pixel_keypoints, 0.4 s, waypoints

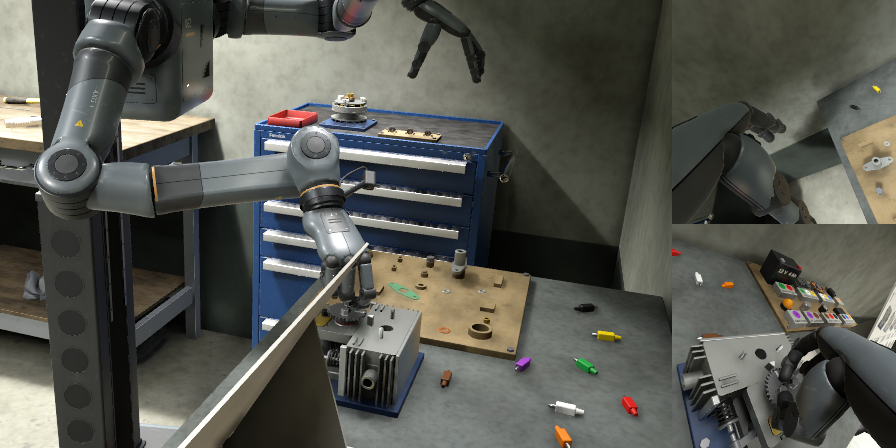R 17 113 1023, -1 96 28, 34 27 -90, 3, tips 17 33 107, 25 59 109, 6 44 64, -13 41 58. L 205 -283 1373, -5 95 32, -99 -7 7, 96, tips 17 13 122, 29 -106 123, 6 -107 125, -18 -107 121. Base. Camera 522, 4 -95 -32

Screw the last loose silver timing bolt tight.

R511498496503617496521620506t500501500i500502500m500499503r500500502 L613176500 B500500500
